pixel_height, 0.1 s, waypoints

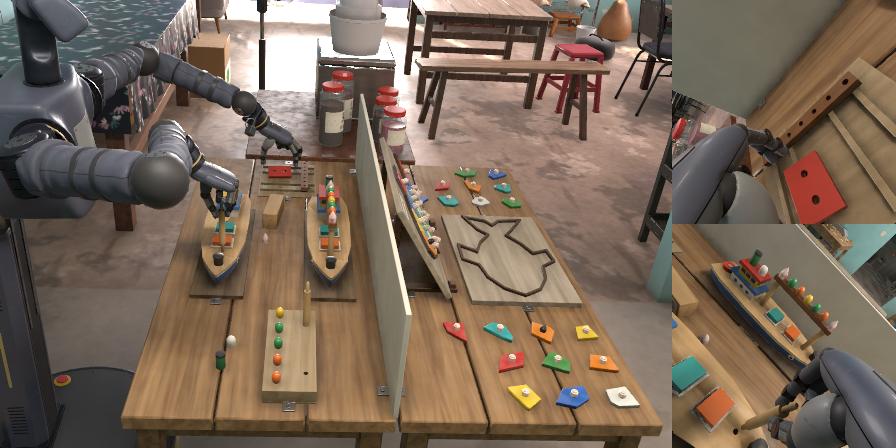R -214 739 1366, 2 100 1, 96 -2 29, 1, tips 15 36 124, 16 59 125, 7 45 63, -11 43 56, -22 42 51. L -123 865 1950, -1 97 23, -100 1 -9, 82, tips 15 2 124, 23 -95 126, 6 -95 125, -10 -40 66, -22 -39 60. Camera 914, 3 48 88, 100 -6 0

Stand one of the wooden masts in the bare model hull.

R220212174500500500499t502518493i503482493m500499501r500500500l501500500 L279160049500500500499t500500500i500500500m500500500r500500500l500500500
